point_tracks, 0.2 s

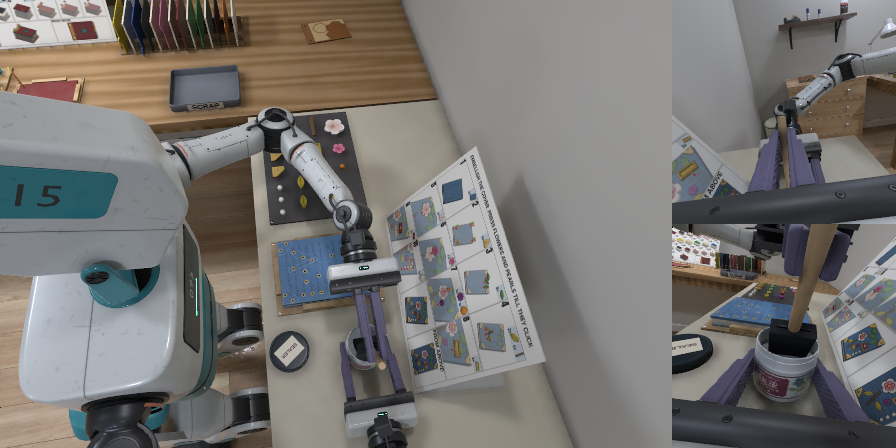R 59 256 870, -16 -67 73, 99 -12 11, 78. L 73 230 733, 16 94 -31, -99 13 -11, 11. Base. Camera 898, 3 -49 -87
0: (376.7, 402.0, 0.783)
1: (340.3, 349.2, 0.865)
2: (386.1, 342.0, 0.875)
10: (364.3, 286.4, 0.770)
11: (367.9, 355.1, 0.731)
12: (384.9, 352.2, 0.735)
base: (0.000, 0.000, 0.000)

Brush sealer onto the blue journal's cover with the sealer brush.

0: (376.7, 401.9, 0.783)
1: (342.4, 348.9, 0.866)
2: (384.0, 342.4, 0.875)
10: (362.9, 285.5, 0.787)
11: (369.1, 352.1, 0.749)
12: (380.0, 350.3, 0.751)
